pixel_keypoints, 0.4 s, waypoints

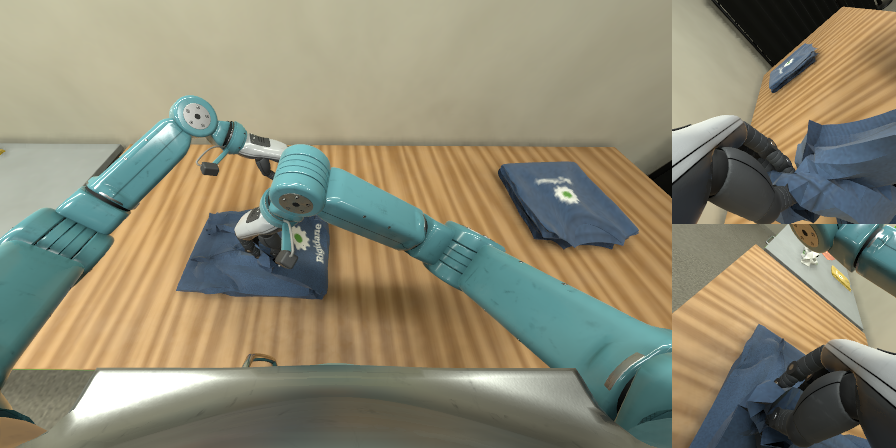R -130 57 451, 9 59 80, -96 -17 23, 0, tips 16 42 123, 26 56 125, 4 57 124. L -128 -109 565, 13 54 83, -94 32 -6, 0, tips 16 -43 121, 21 -59 124, 4 -59 124. Base. Head 0 55. Camera 584, 0 -57 -82

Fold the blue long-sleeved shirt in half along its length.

R411485501439542500430540500t503526487i494482492m501492496 L430376500447436500451434500t503479490i499518492m500508497 B501601500 E499500
